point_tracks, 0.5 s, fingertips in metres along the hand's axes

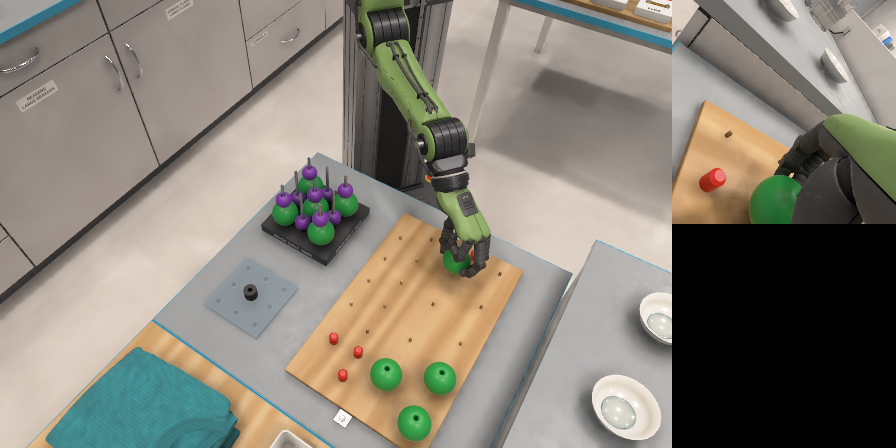R 222 63 967, -16 77 62, 56 59 -58, 45, tips 15 17 124, 24 77 126, 6 76 125, -10 40 63. Base. Camera 843, 0 -62 -79
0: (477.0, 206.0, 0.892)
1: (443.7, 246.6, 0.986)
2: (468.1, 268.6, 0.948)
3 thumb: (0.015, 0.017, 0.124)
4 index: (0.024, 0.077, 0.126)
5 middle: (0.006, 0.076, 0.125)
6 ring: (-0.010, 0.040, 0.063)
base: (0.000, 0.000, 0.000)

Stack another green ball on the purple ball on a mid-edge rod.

0: (441.1, 162.0, 0.854)
1: (413.2, 208.4, 0.947)
2: (427.6, 226.5, 0.916)
3 thumb: (0.016, 0.035, 0.121)
4 index: (0.023, 0.067, 0.124)
5 middle: (0.006, 0.067, 0.123)
6 ring: (-0.010, 0.040, 0.059)
